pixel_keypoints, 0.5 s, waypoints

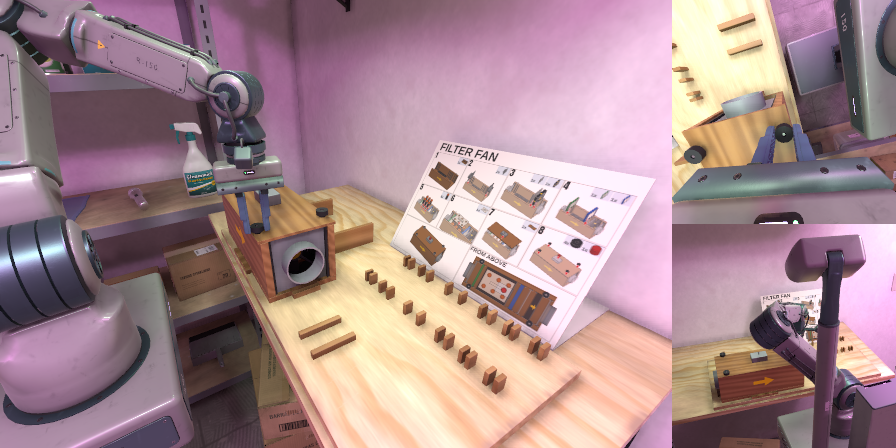R -148 2 579, 3 91 42, -94 16 -28, 24. Base. Camera 416, -4 -90 -42

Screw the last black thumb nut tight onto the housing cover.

R411406500425501486415501513 B500500500
